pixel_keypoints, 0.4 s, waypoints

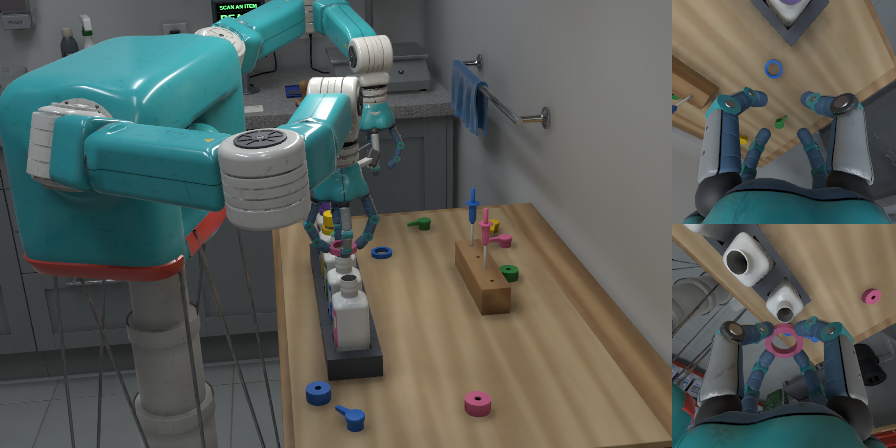R 10 29 1264, 5 92 38, 16 37 -92, 35, tips 0 -24 122, 24 0 122, 0 25 122, -24 0 122. L 73 -117 1674, 4 92 38, -100 7 -4, 52, tips 0 33 123, 32 0 123, 0 -32 123, -32 0 123. Base. Camera 730, -5 -92 -38

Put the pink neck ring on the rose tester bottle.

R500412498502520493507535504t500516493i477503489m500476488r523503489 L538383510524477497555462521t500504500i504500500m500496500r496500500 B501500501
